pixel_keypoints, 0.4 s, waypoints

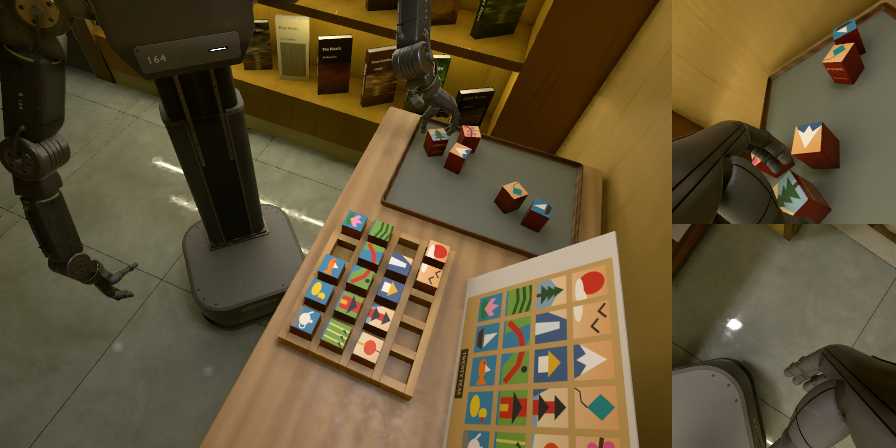R -596 165 1155, 45 -14 88, -29 91 29, 81, tips 13 -10 103, 18 89 104, 3 90 105, -11 90 102, -24 88 86. L 253 -237 990, -5 59 81, -100 1 -7, 51, tips 13 -7 104, 20 -71 105, 5 -71 105, -8 -34 56, -18 -33 50. Base. Camera 1608, 4 -58 -81

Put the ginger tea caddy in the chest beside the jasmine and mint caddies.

R256600500t500500500i500500500r500500500 L616294534588356528617352533t500500500m500500500r500500499l500500500
